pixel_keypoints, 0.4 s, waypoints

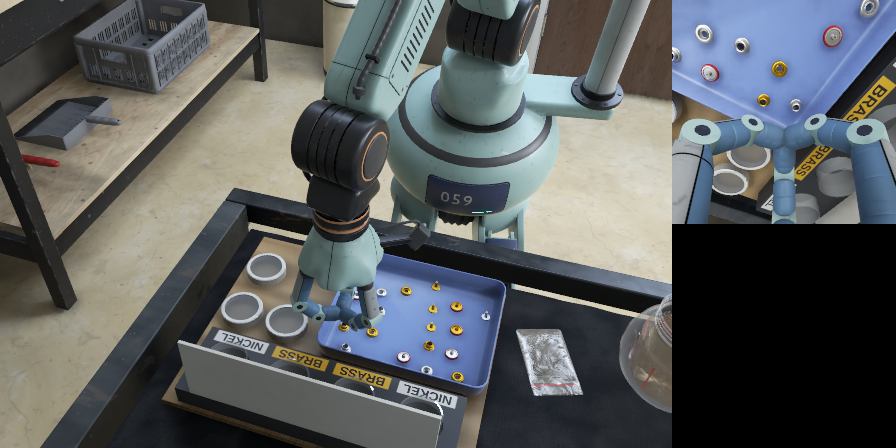R 6 113 793, 0 75 66, -30 63 -72, 0, tips 0 -7 131, 6 3 130, -6 4 131. Base. Camera 668, 0 -75 -66

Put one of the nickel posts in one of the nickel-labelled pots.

R420561463430660467426680466t500506495i491496493m510494492 B500500500
